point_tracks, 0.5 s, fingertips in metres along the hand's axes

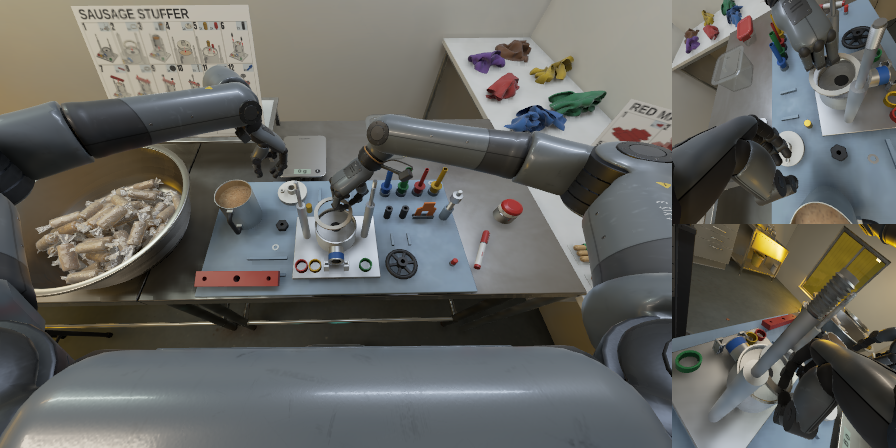R 28 -49 657, -1 54 84, -94 28 -20, 0, tips 17 33 108, 24 51 109, 6 44 65, -13 42 58. L -186 -140 651, -34 65 68, -79 20 -58, 25, tips 17 -26 123, 25 -68 124, 6 -67 124, -13 -40 67. Base. Head 0 58. Camera 657, 0 -52 -85
0: (348.0, 173.8, 0.555)
1: (348.7, 204.0, 0.659)
2: (341.9, 206.0, 0.655)
3 thumb: (0.017, 0.033, 0.108)
4 index: (0.024, 0.051, 0.109)
5 middle: (0.006, 0.044, 0.065)
6 ring: (-0.013, 0.042, 0.058)
10: (273.8, 130.6, 0.570)
11: (258.4, 171.7, 0.638)
12: (274.1, 170.6, 0.664)
13 thumb: (0.017, -0.026, 0.123)
14 index: (0.025, -0.068, 0.124)
15 middle: (0.006, -0.067, 0.124)
16 ring: (-0.013, -0.040, 0.067)
base: (0.000, 0.000, 0.000)
head: (-0.008, 1.020)

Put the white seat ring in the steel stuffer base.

0: (346.1, 179.5, 0.561)
1: (347.4, 208.3, 0.664)
2: (340.9, 210.7, 0.660)
3 thumb: (0.018, 0.036, 0.106)
4 index: (0.024, 0.046, 0.106)
10: (255.0, 139.1, 0.584)
11: (241.7, 178.5, 0.651)
12: (257.9, 177.1, 0.678)
